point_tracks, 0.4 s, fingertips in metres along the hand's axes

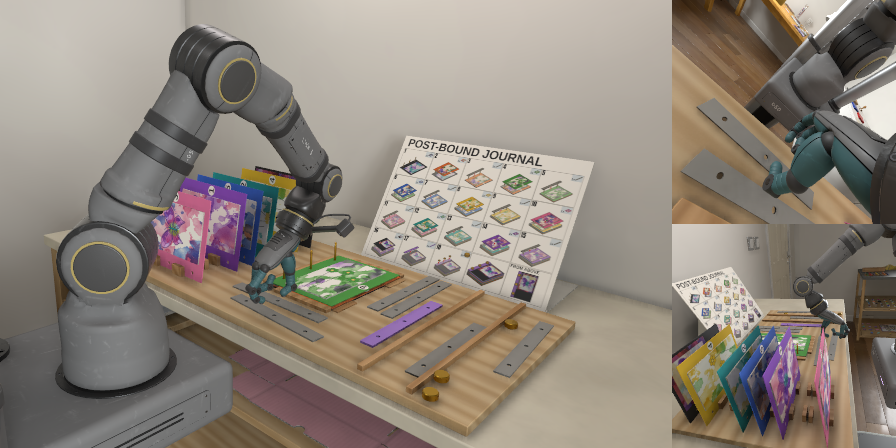R -104 126 920, -5 96 28, -71 16 -69, 20, tips 14 17 90, 14 62 91, 5 37 62. Base. Camera 1254, 5 -96 -28
0: (272.9, 230.0, 0.886)
1: (281.0, 296.8, 0.934)
2: (261.6, 303.2, 0.906)
3 thumb: (0.014, 0.017, 0.090)
4 index: (0.014, 0.062, 0.091)
5 middle: (0.005, 0.037, 0.062)
base: (0.000, 0.000, 0.000)

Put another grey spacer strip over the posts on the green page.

0: (272.6, 247.1, 0.894)
1: (281.0, 312.7, 0.941)
2: (261.8, 319.6, 0.913)
3 thumb: (0.014, 0.016, 0.090)
4 index: (0.014, 0.063, 0.091)
